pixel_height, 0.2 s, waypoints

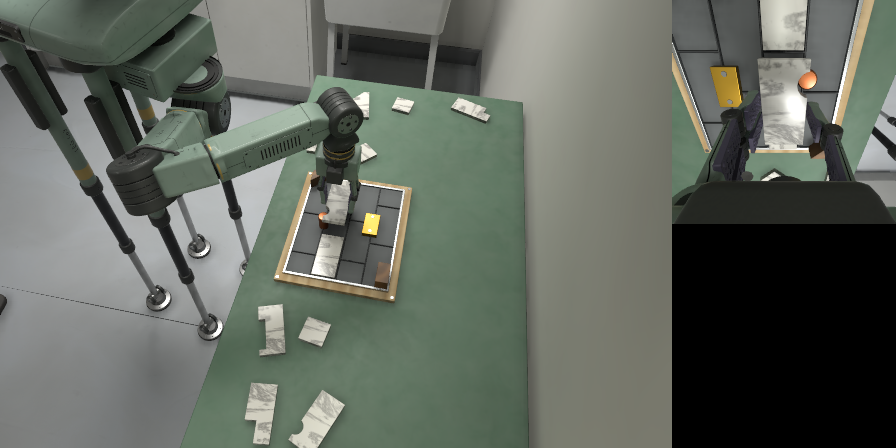R 6 859 705, 0 100 0, -98 0 20, 49. Base. Camera 942, 0 80 59, 100 0 0

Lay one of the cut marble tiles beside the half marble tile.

R337198084500500500491 B500500500
